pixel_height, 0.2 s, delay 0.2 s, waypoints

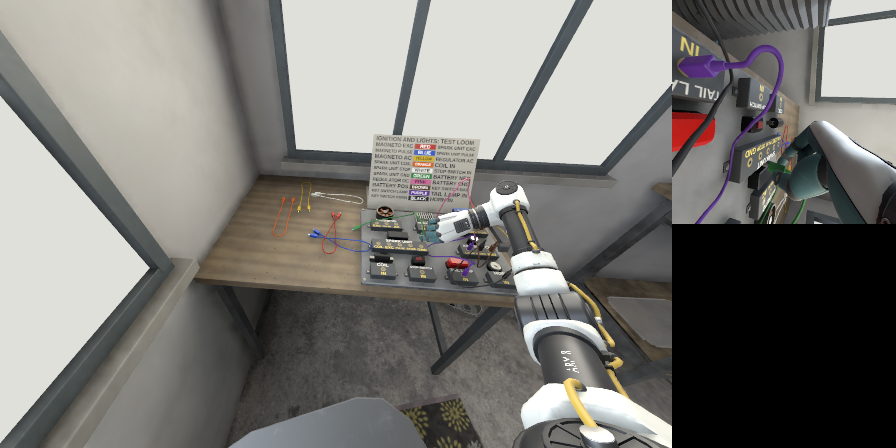R 300 505 516, -47 68 56, -80 -5 -60, 0, tips 16 36 124, 16 58 125, 7 45 63, -11 43 56, -22 42 51. Base. Camera 594, 1 67 74, 100 -2 0

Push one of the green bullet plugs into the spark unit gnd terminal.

R423236080500500500501t502517494i503482493m500500500r500500500l501499501 B500500500
